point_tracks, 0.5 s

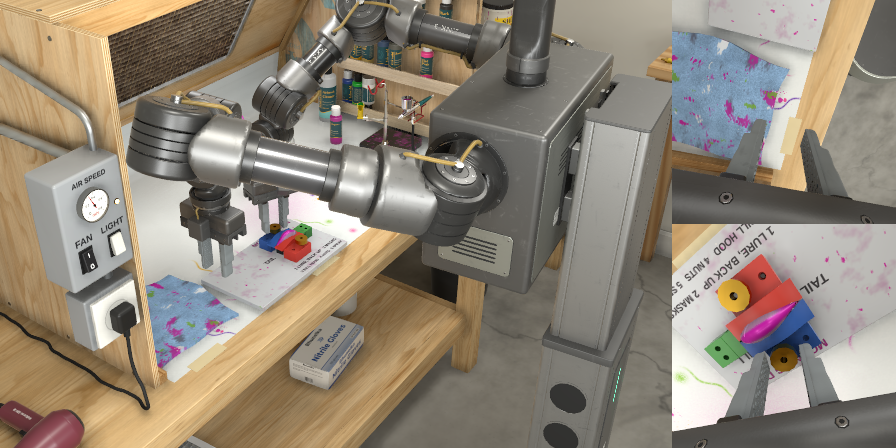R -128 -1 1814, 1 85 53, -84 29 -45, 31. L -210 72 1537, 1 84 54, 81 31 -49, 35. Base. Camera 1025, -1 -85 -53
0: (270.9, 172.2, 1.750)
1: (284.0, 219.2, 1.826)
2: (262.7, 226.3, 1.803)
10: (210.5, 205.8, 1.472)
11: (227.9, 269.1, 1.523)
12: (204.5, 258.7, 1.550)
base: (0.000, 0.000, 0.000)

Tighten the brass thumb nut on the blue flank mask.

0: (270.8, 172.3, 1.750)
1: (281.1, 220.8, 1.821)
2: (265.7, 224.8, 1.808)
10: (210.6, 205.6, 1.473)
11: (228.0, 268.9, 1.524)
12: (204.6, 258.5, 1.551)
